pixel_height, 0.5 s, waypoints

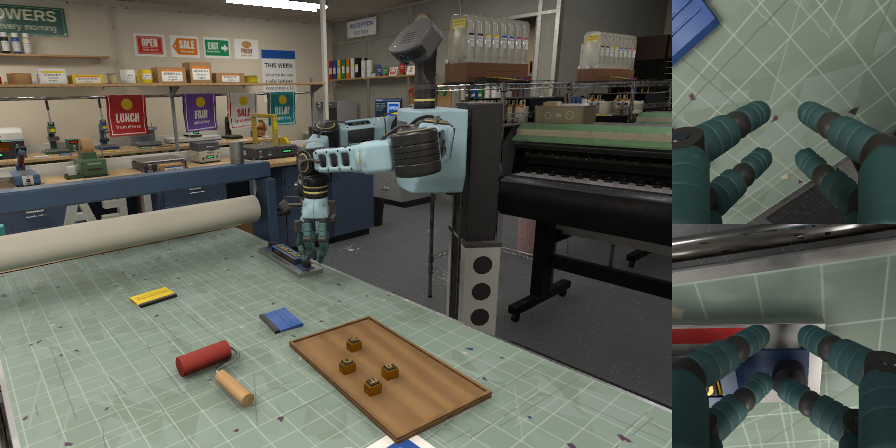R -83 471 1365, -2 100 0, 52 1 -85, 17, tips 19 -17 131, 19 17 131, -19 3 124, -19 -16 131. L -56 375 1163, 0 100 0, 10 0 100, 17, tips 18 16 131, 19 -17 131, -19 -16 131, -19 16 131. Base. Camera 514, -1 26 97, 100 3 0

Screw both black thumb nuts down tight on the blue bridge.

R312260037501362499500t500500500i500500500m500524509r500503499 L316248138500500500501t500500500i500500501m500499499r500500500
